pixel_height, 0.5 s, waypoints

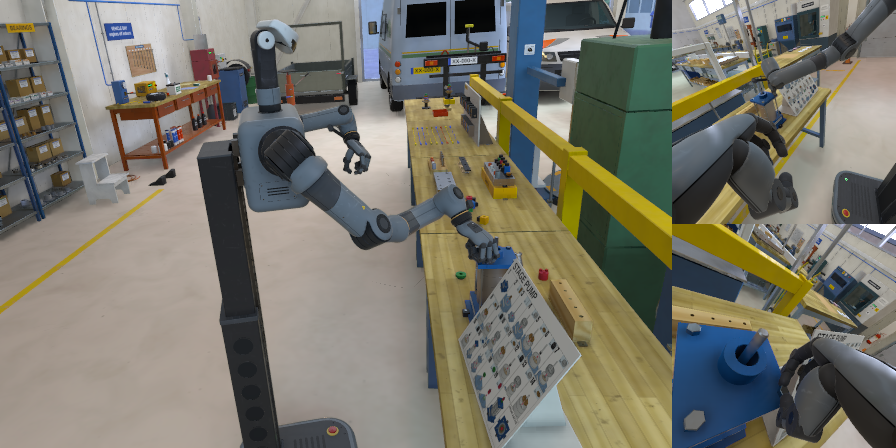R 397 714 1345, 4 100 -5, 61 -7 -79, 0, tips 14 34 107, 25 57 110, 6 44 70, -13 40 61. L 27 541 1787, -29 90 -32, -75 0 66, 10, tips 18 -28 108, 26 -65 109, 6 -44 74, -13 -40 67. Base. Camera 933, -3 38 92, 100 7 0

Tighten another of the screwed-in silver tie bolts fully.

R481263218499549501500t508523486i498477482m500500495r500501496 L352174393t500500500i501500500m500500500r500500500
